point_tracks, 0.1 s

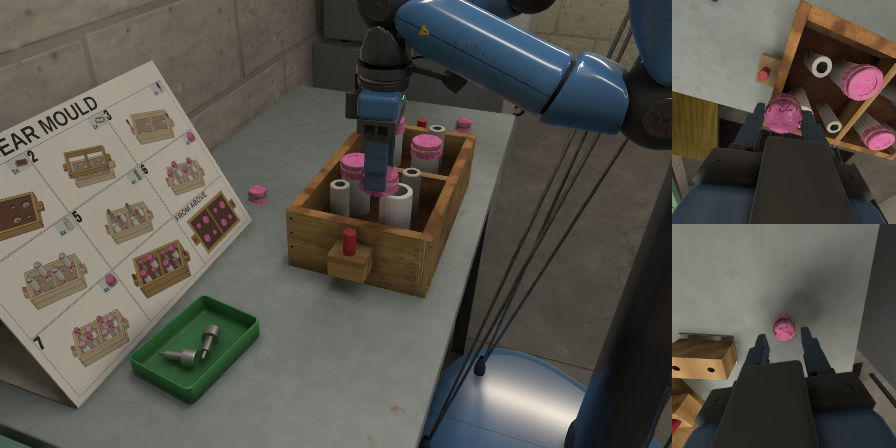R 138 -304 1367, 0 83 55, 36 -52 78, 47. L 59 -73 778, 0 84 55, 23 -53 82, 53. Base. Camera 555, 0 -83 -55
0: (395.1, 47.3, 1.301)
1: (388.0, 102.1, 1.341)
2: (395.8, 92.5, 1.393)
10: (382.7, 85.3, 0.712)
11: (382.5, 158.3, 0.808)
12: (373.6, 182.6, 0.748)
base: (0.000, 0.000, 0.000)

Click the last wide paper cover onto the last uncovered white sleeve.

0: (395.0, 47.5, 1.301)
1: (388.0, 102.2, 1.341)
2: (395.8, 92.7, 1.393)
10: (398.4, 80.7, 0.733)
11: (396.9, 152.0, 0.829)
12: (389.3, 175.5, 0.770)
